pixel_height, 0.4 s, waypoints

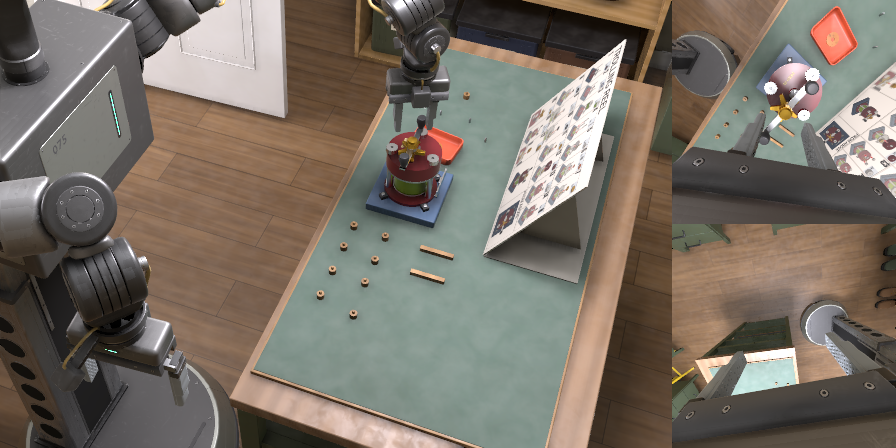R -232 960 570, 0 100 0, -96 0 27, 110. L 167 1173 1271, 0 100 0, 99 0 11, 51. Base. Camera 1418, 1 76 65, 100 -2 0

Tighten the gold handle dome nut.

R134381458 L389102311500500500521 B500500500
